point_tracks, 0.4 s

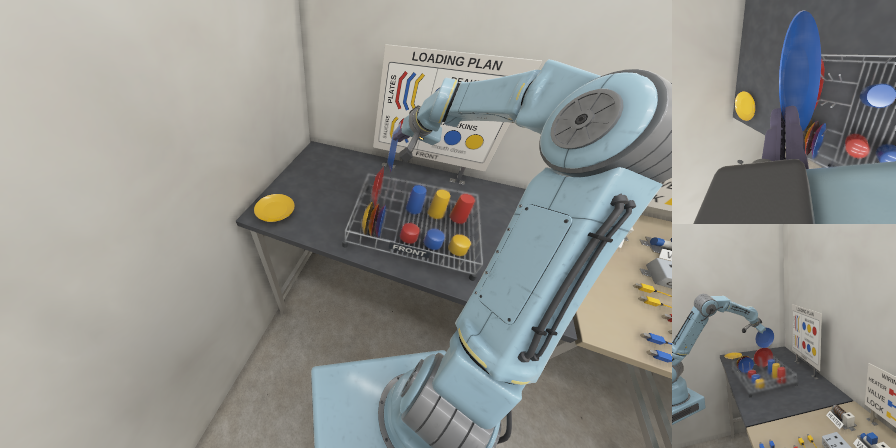R 177 -246 724, -34 5 94, 92 22 33, 2. Base. Camera 679, 0 -68 -73
0: (426.6, 117.2, 0.611)
1: (394.4, 134.6, 0.720)
2: (401.0, 137.2, 0.727)
base: (0.000, 0.000, 0.000)

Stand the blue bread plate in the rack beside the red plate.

0: (423.2, 137.5, 0.649)
1: (392.3, 150.1, 0.757)
2: (397.6, 153.3, 0.763)
